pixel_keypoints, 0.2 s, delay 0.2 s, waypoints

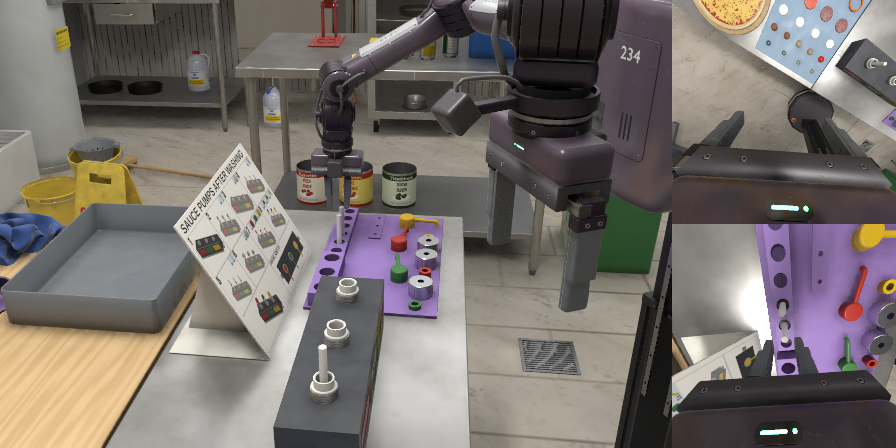R 5 -50 1645, 2 90 44, 99 6 -15, 28. L 170 31 624, 2 90 44, -29 -41 86, 110. Base. Camera 1601, -2 -90 -44

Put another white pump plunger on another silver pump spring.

R500392499491465499512467499 L711354499659506499740610499 B500500500
